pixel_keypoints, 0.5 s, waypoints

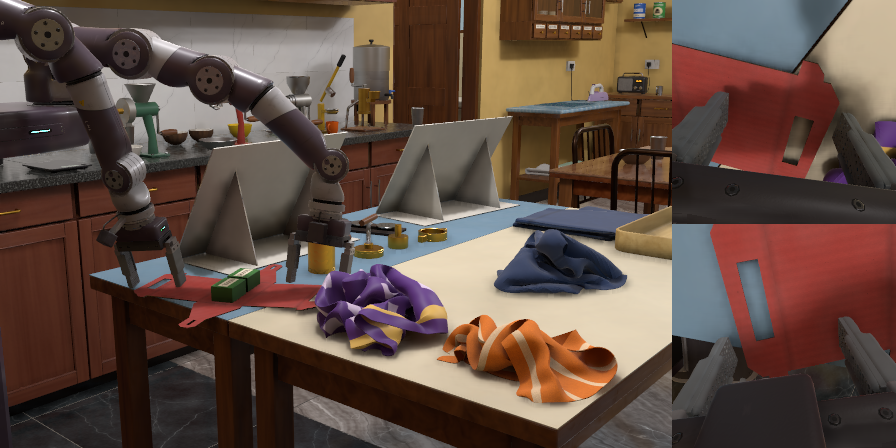R -350 107 1536, 18 90 39, 94 -4 -33, 94. L -37 109 1515, -13 99 8, 95 15 -29, 94. Base. Camera 1256, -1 -98 -21

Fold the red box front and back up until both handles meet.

R304505499 L487494502 B500500500
